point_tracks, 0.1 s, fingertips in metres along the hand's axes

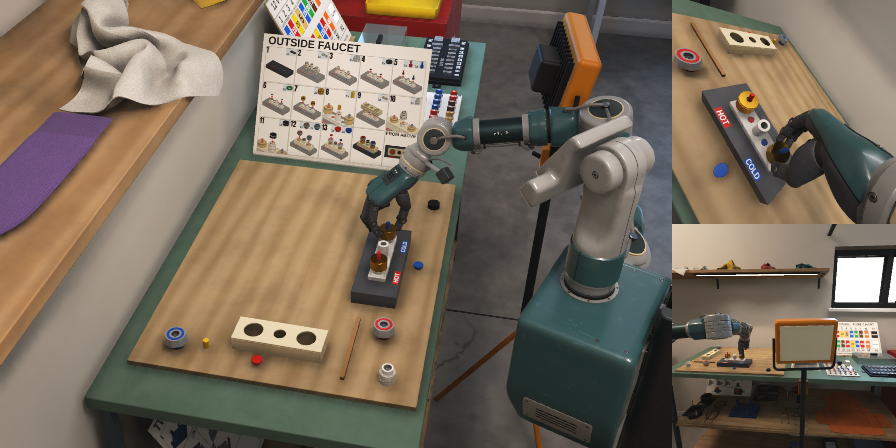R 106 8 1753, 2 80 61, -96 18 -21, 27, tips 15 23 124, 24 66 125, 6 64 124, -10 43 56, -22 42 51. Base. Camera 1152, 0 -80 -60
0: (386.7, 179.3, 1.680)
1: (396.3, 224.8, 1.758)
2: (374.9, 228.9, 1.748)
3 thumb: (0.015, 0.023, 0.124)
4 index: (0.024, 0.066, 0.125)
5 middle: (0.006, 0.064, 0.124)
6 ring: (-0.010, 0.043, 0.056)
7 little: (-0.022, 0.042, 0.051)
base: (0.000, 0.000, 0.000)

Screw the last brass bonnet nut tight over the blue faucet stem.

0: (387.4, 179.8, 1.680)
1: (393.8, 226.6, 1.754)
2: (378.0, 227.8, 1.752)
3 thumb: (0.016, 0.027, 0.124)
4 index: (0.024, 0.064, 0.125)
5 middle: (0.006, 0.062, 0.124)
